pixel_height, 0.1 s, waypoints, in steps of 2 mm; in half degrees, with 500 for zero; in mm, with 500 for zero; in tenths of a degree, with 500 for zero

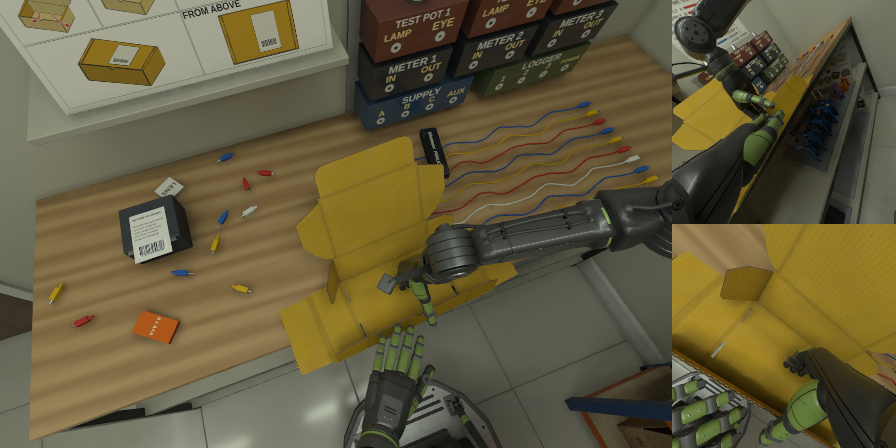R 155 694 156, 20 85 -49, -33 53 78, 92, tips 15 -7 125, 21 101 125, 4 101 125, -13 101 121, -28 100 105. L 106 725 4, 11 96 27, -36 29 -89, 30, tips 55 -104 74, 27 -143 97, 4 -154 102, -19 -148 94, -39 -120 89. Base. Camera 1539, -1 90 43, 100 1 0

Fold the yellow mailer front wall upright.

R418305415508499501504t500500500i501506497m499507500r500500500l499501499 L396383406499500500501t500500500i500500499r500506506l499498497 B500500500
